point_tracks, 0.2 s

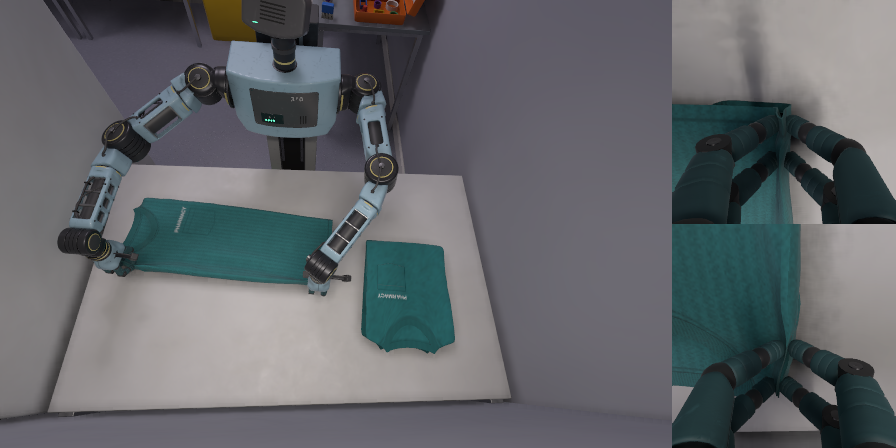R -656 123 1018, -8 36 93, -10 92 -37, 1, tips 18 -6 130, 19 11 131, -19 2 130, -19 -14 130. L -56 190 1047, -8 36 93, -9 92 -37, 1, tips 19 7 131, 19 -10 132, -19 -11 132, -19 6 132. Base. Camera 1056, 9 -43 -90
0: (102.8, 251.7, 0.906)
1: (126.2, 259.3, 1.021)
2: (123.9, 265.8, 1.014)
3: (0.018, -0.006, 0.130)
4: (0.019, 0.011, 0.131)
5: (-0.019, 0.002, 0.130)
6: (-0.019, -0.014, 0.130)
10: (318.9, 274.2, 0.935)
11: (317.1, 285.5, 1.043)
12: (317.8, 279.0, 1.050)
13: (0.019, 0.007, 0.131)
14: (0.019, -0.010, 0.132)
15: (-0.019, -0.011, 0.132)
16: (-0.019, 0.006, 0.132)
base: (0.000, 0.000, 0.000)

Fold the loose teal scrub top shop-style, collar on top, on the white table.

0: (103.1, 254.7, 0.908)
1: (126.2, 262.1, 1.023)
2: (124.0, 268.3, 1.016)
3: (0.018, 0.021, 0.112)
4: (0.019, -0.029, 0.101)
5: (-0.019, -0.033, 0.099)
6: (-0.019, 0.021, 0.105)
10: (318.5, 276.5, 0.937)
11: (316.8, 287.6, 1.045)
12: (317.5, 281.4, 1.052)
13: (0.019, -0.022, 0.112)
14: (0.019, 0.031, 0.099)
15: (-0.019, 0.033, 0.098)
16: (-0.019, -0.035, 0.098)
